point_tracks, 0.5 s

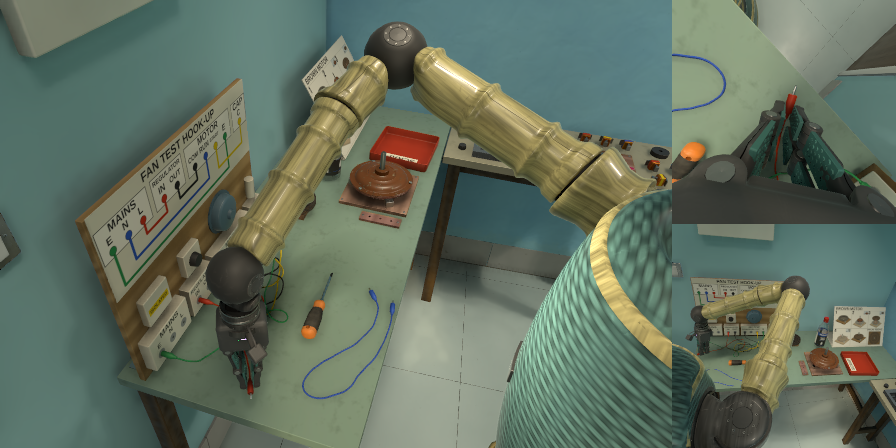R -156 264 889, -1 81 59, -98 10 -15, 9. Camera 835, 2 -76 -65
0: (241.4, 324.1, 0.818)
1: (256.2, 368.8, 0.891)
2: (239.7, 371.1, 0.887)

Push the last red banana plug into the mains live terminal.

0: (231.3, 290.4, 0.819)
1: (239.0, 343.3, 0.882)
2: (231.2, 337.8, 0.891)
